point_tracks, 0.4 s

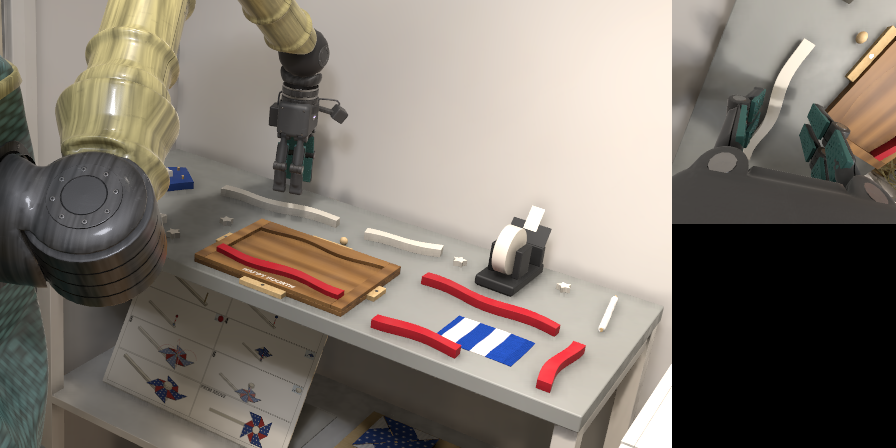R -77 -84 1923, -9 91 39, -23 37 -90, 58. Camera 782, 10 -91 -40
0: (297.5, 112.5, 1.875)
1: (297.8, 169.5, 1.958)
2: (286.3, 183.6, 1.888)

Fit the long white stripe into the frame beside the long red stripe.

0: (297.5, 118.1, 1.890)
1: (298.1, 173.7, 1.974)
2: (286.9, 188.6, 1.904)
